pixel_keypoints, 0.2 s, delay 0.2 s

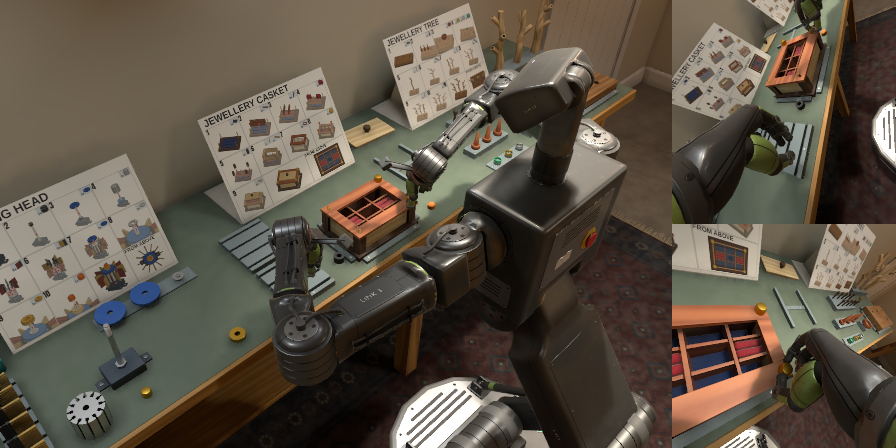R 193 -59 1630, -9 75 65, 9 -64 76, 9, tips 18 30 107, 18 63 108, 6 45 63, -10 43 56, -22 42 51. L -52 97 1391, 2 74 67, -13 66 -74, 13, tips 15 -33 124, 23 -61 125, 6 -61 126, -9 -40 66, -21 -39 59. Base. Camera 1125, -1 -75 -67

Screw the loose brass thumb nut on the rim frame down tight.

R579410500577471500568460500t499496501i500504500m500500500r500500500l500500500 L474504500475571500477555500t500501500i501499501m500500500r500500500l500500500 B500500500
